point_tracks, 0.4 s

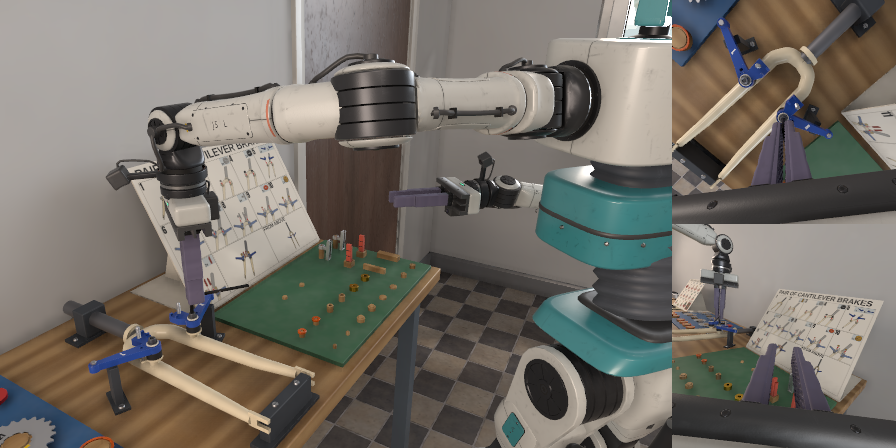R 133 -54 1096, -97 7 -22, -23 -37 90, 22. L -219 108 784, -1 93 37, -42 -34 84, 4. Base. Camera 513, 1 -93 -37
0: (447.0, 194.7, 1.123)
1: (399.4, 201.2, 1.077)
2: (392.8, 195.0, 1.115)
10: (186.4, 220.8, 0.739)
11: (192.5, 289.0, 0.794)
12: (195.4, 296.2, 0.773)
base: (0.000, 0.000, 0.000)

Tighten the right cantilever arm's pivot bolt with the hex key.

0: (446.8, 194.8, 1.123)
1: (399.1, 201.3, 1.077)
2: (392.6, 195.1, 1.115)
10: (186.3, 223.6, 0.737)
11: (193.9, 292.1, 0.791)
12: (194.2, 298.5, 0.773)
